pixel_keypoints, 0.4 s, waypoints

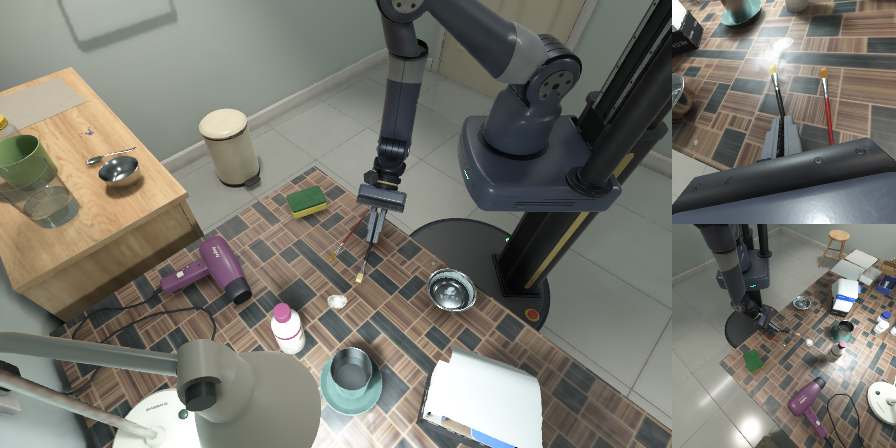R 90 32 870, -21 97 10, -95 -23 23, 5. Camera 1470, -4 -62 -78

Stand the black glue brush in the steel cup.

R530432375526513404518511394
